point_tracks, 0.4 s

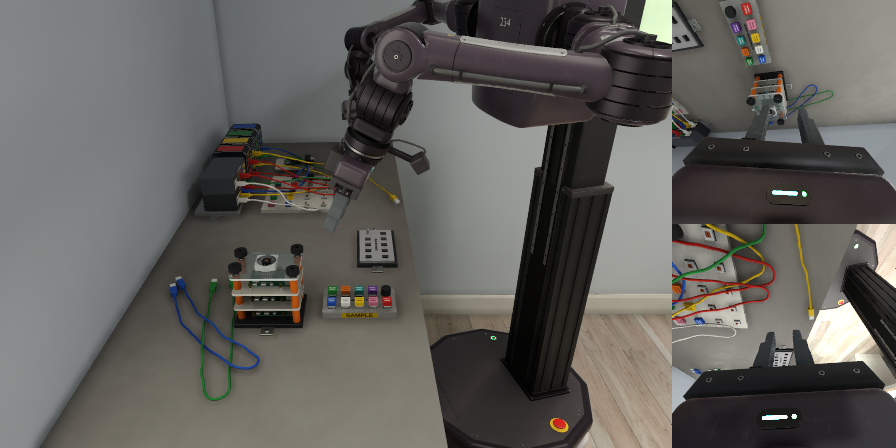R 81 -224 1466, 8 99 7, 99 -9 12, 25. L -2 -12 856, -34 78 52, -26 45 -85, 40. Base. Camera 640, -3 -88 -47
0: (360.6, 99.9, 1.457)
1: (355.9, 143.7, 1.463)
2: (371.5, 142.6, 1.468)
10: (360.7, 153.3, 0.793)
11: (329.0, 224.1, 0.830)
12: (338.7, 207.8, 0.881)
base: (0.000, 0.000, 0.000)

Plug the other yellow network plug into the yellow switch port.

0: (379.0, 125.5, 1.453)
1: (380.3, 169.5, 1.457)
2: (394.0, 166.6, 1.474)
